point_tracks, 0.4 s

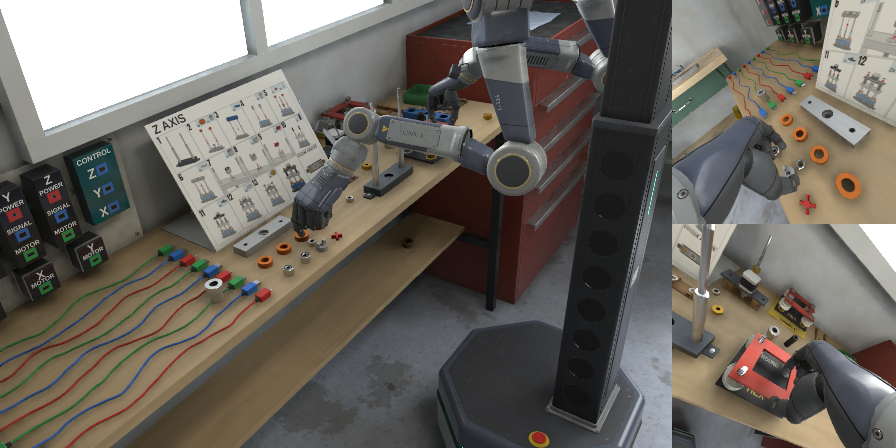R 281 -272 1581, 7 85 52, -74 -30 60, 22, tips 16 21 124, 15 72 125, 7 44 67, -10 41 58, -22 41 53. L -48 5 1254, -2 78 63, 78 -37 49, 27, tips 15 -18 124, 15 -76 125, 6 -44 74, -10 -40 66, -22 -39 59. Base. Camera 698, -8 -85 -51
0: (442.6, 75.3, 1.519)
1: (448.4, 121.5, 1.569)
2: (434.9, 118.3, 1.594)
3: (0.016, 0.021, 0.124)
4: (0.015, 0.072, 0.125)
5: (0.007, 0.044, 0.067)
6: (-0.010, 0.041, 0.058)
7: (-0.022, 0.041, 0.053)
10: (312.0, 178.0, 1.179)
11: (320.8, 221.1, 1.266)
12: (302.8, 229.6, 1.243)
13: (0.015, -0.018, 0.124)
14: (0.015, -0.076, 0.125)
15: (0.006, -0.044, 0.074)
16: (-0.010, -0.040, 0.066)
17: (-0.022, -0.039, 0.059)
base: (0.000, 0.000, 0.000)

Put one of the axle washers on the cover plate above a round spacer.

0: (442.3, 70.9, 1.531)
1: (448.1, 117.0, 1.579)
2: (435.3, 113.8, 1.606)
3: (0.015, 0.021, 0.124)
4: (0.015, 0.073, 0.125)
5: (0.007, 0.043, 0.073)
6: (-0.010, 0.040, 0.064)
7: (-0.021, 0.039, 0.058)
10: (311.9, 178.0, 1.179)
11: (320.7, 221.1, 1.266)
12: (302.9, 229.5, 1.243)
14: (0.015, -0.075, 0.125)
15: (0.006, -0.044, 0.073)
17: (-0.021, -0.039, 0.059)
